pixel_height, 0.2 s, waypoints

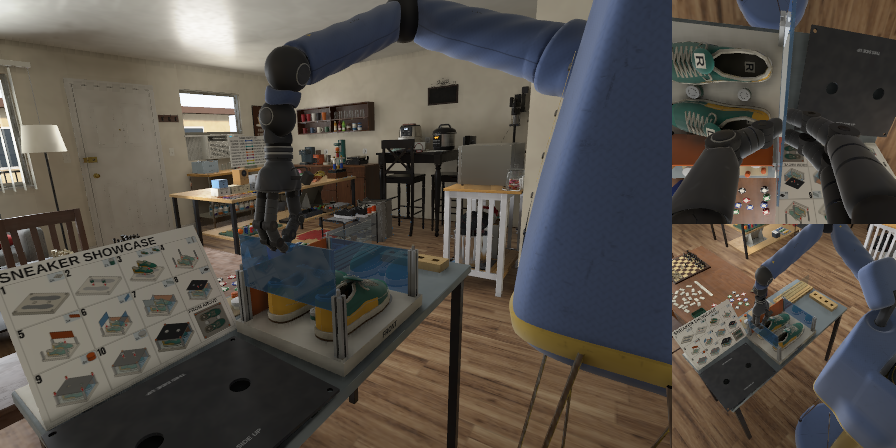R -129 214 767, -4 100 -6, -58 -7 -81, 0, tips 0 -11 176, 15 9 177, -15 9 178. Base. Camera 476, -1 23 97, 100 4 0

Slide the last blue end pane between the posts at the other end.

R283266203497501498500t500521489i500483492m500483492 B500500500
